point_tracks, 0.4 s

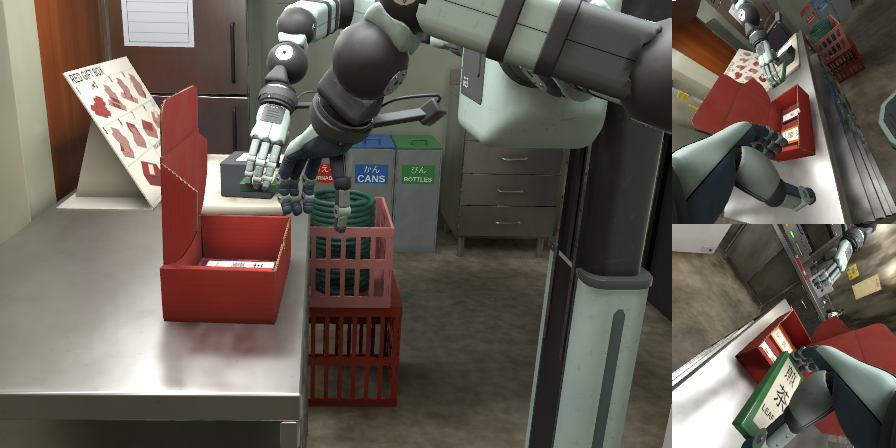R -110 -76 1090, -19 93 33, -8 32 -95, 81, tips 12 -20 98, 18 98 99, 4 97 101, -10 97 98. L -16 -12 748, -3 95 31, 55 27 -79, 62, tips 13 -2 104, 18 -76 105, 3 -77 105, -10 -77 102. Base. Camera 1244, 2 -95 -31
0: (279.7, 105.0, 1.051)
1: (272.8, 169.5, 1.138)
2: (262.3, 185.0, 1.043)
3: (0.012, -0.020, 0.098)
4: (0.018, 0.098, 0.099)
5: (0.004, 0.097, 0.101)
6: (-0.010, 0.097, 0.098)
10: (322.6, 105.1, 0.711)
11: (340.7, 222.1, 0.716)
12: (301.7, 203.2, 0.780)
13: (0.013, -0.002, 0.104)
14: (0.018, -0.076, 0.105)
15: (0.003, -0.077, 0.105)
16: (-0.010, -0.077, 0.102)
base: (0.000, 0.000, 0.000)

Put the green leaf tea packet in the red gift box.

0: (269.1, 121.3, 0.963)
1: (260.1, 190.1, 1.049)
2: (251.1, 209.0, 0.953)
3: (0.013, -0.005, 0.103)
4: (0.018, 0.088, 0.103)
5: (0.004, 0.090, 0.103)
6: (-0.010, 0.095, 0.099)
10: (322.6, 105.4, 0.711)
11: (340.8, 222.4, 0.716)
12: (301.8, 203.4, 0.780)
13: (0.012, -0.002, 0.104)
16: (-0.010, -0.076, 0.102)
